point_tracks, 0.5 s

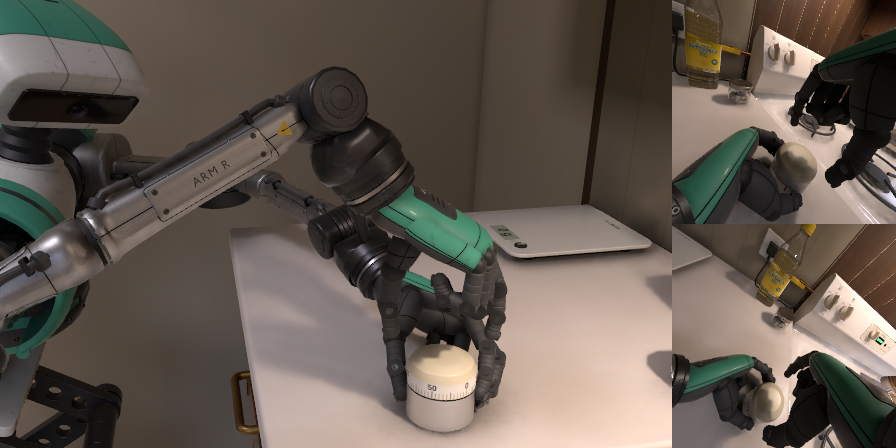R 94 89 627, 0 94 35, 100 2 -6, 50, tips 15 3 124, 15 91 125, 6 44 74, -10 40 66, -22 39 59. L 96 152 659, -7 80 -59, -99 0 12, 55, tips 15 -13 125, 24 -83 125, 7 -82 125, -10 -43 56, -22 -42 51. Camera 393, 0 -94 -34
0: (448.9, 194.4, 0.586)
1: (401.8, 322.6, 0.629)
2: (481.3, 324.9, 0.625)
3: (0.015, 0.003, 0.124)
4: (0.015, 0.091, 0.125)
5: (0.006, 0.044, 0.074)
6: (-0.010, 0.040, 0.066)
7: (-0.022, 0.039, 0.059)
10: (437.2, 277.5, 0.731)
11: (398.3, 385.8, 0.664)
12: (479.5, 388.3, 0.655)
13: (0.015, -0.013, 0.125)
14: (0.024, -0.083, 0.125)
15: (0.007, -0.082, 0.125)
16: (-0.010, -0.043, 0.056)
17: (-0.022, -0.042, 0.051)

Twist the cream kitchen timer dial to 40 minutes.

0: (448.5, 199.6, 0.587)
1: (416.6, 342.7, 0.605)
2: (462.2, 315.0, 0.653)
3: (0.015, 0.002, 0.124)
5: (0.006, 0.044, 0.075)
7: (-0.021, 0.039, 0.059)
10: (437.1, 277.5, 0.731)
11: (406.4, 386.0, 0.663)
12: (471.3, 388.0, 0.656)
13: (0.019, -0.059, 0.109)
14: (0.022, -0.059, 0.121)
15: (0.006, -0.058, 0.119)
16: (-0.011, -0.042, 0.056)
17: (-0.021, -0.041, 0.051)
